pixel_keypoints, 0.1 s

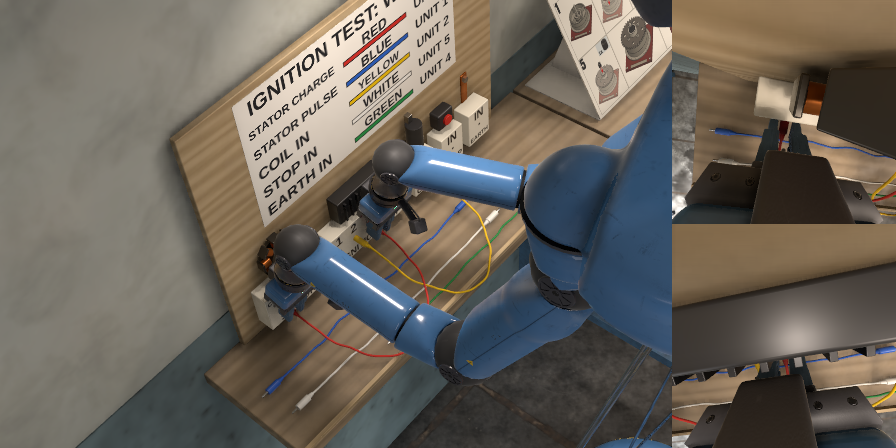R 80 6 1911, -8 50 86, 68 -61 41, 18. L -79 149 1813, -8 50 86, 68 -61 41, 18. Base. Camera 2397, -12 -65 -75

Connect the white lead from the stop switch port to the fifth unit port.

R550451495 L459575495463610495448631495 B500500500
